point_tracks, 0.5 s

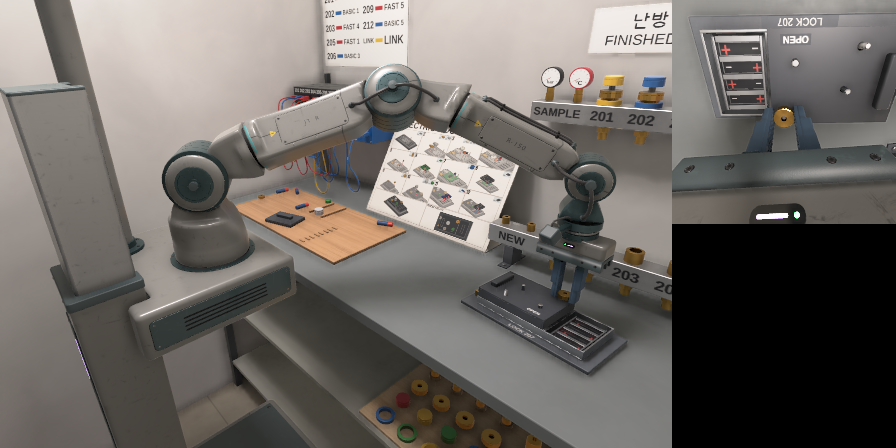R 426 128 780, 5 92 40, -62 -29 73, 22. Base. Camera 511, -5 -92 -40
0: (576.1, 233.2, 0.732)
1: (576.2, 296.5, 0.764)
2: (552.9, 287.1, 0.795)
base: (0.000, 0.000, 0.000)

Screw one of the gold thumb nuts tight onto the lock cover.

0: (576.4, 233.2, 0.732)
1: (579.7, 297.4, 0.761)
2: (549.8, 286.4, 0.798)
